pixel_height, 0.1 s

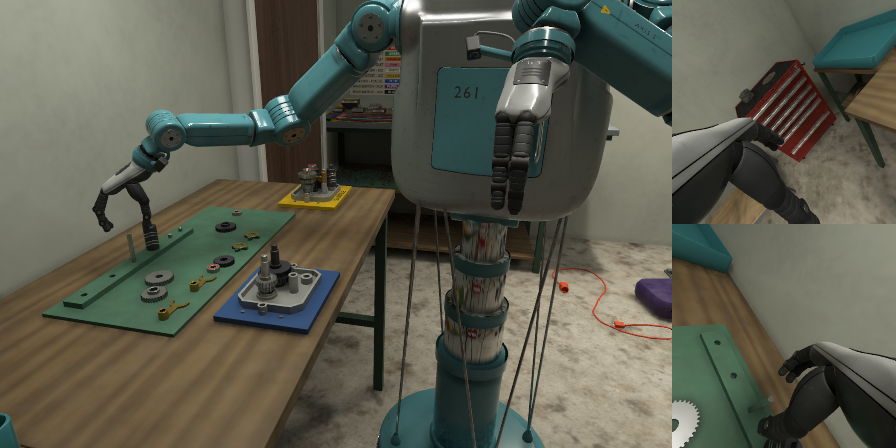R -460 360 938, -2 100 0, -99 -2 -12, 63, tips 15 8 124, 24 85 125, 6 85 125. L 195 156 511, 0 100 0, 40 0 91, 96, tips 15 12 123, 21 -106 124, 4 -106 125. Base. Camera 471, -1 37 93, 100 2 0

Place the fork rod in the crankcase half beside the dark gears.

R126224108500500500497t500503500i500497500m500497500 L508183316 B500500500
